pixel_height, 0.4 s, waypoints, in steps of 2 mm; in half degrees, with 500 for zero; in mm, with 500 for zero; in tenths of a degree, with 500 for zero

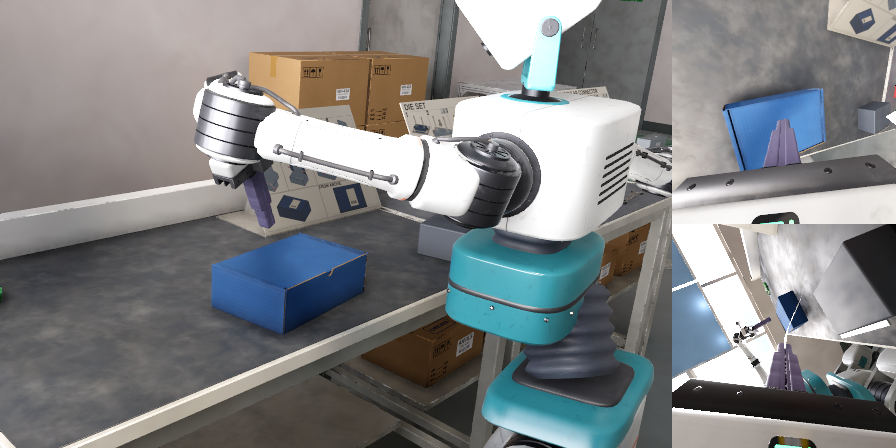R 314 355 1523, -75 24 -61, 50 82 -29, 0. L -100 393 1233, 24 91 34, 52 -42 74, 0. Base. Camera 1350, 2 30 95, 100 -7 0

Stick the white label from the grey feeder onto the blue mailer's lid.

R419182498499503499499 L265218479 B500500500
